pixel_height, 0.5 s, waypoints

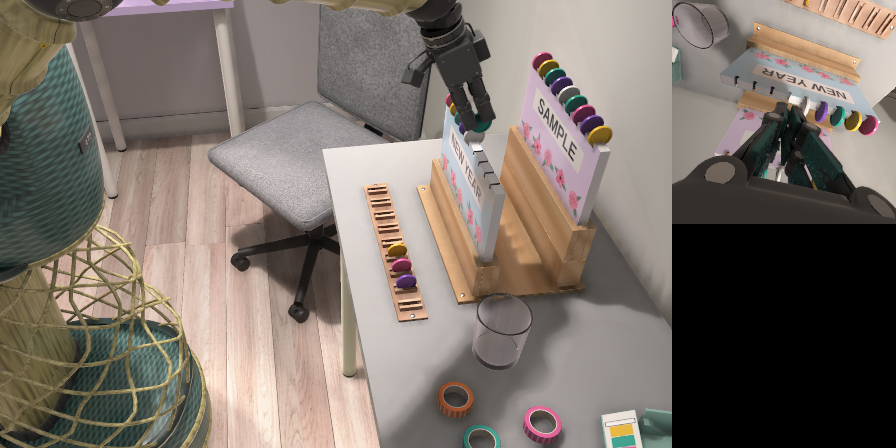R 215 565 890, 42 91 5, -13 0 99, 5. Camera 874, -1 67 74, 100 2 0

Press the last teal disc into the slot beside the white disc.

R479112307500500499495
